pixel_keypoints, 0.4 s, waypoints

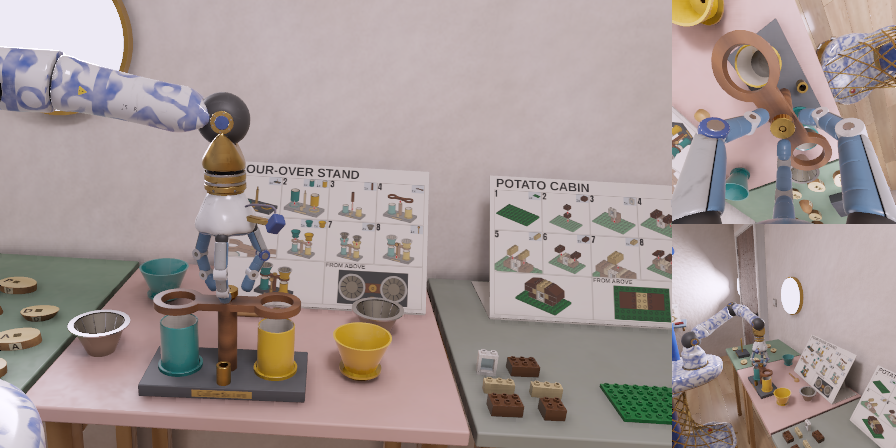R -163 94 914, -2 95 30, -87 12 -47, 40, tips 0 -28 147, 24 14 147, -24 14 146. Base. Camera 537, 5 -95 -30

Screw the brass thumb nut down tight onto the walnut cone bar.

R390474499400577517384601482t500500500i499500500m500500500 B500501500
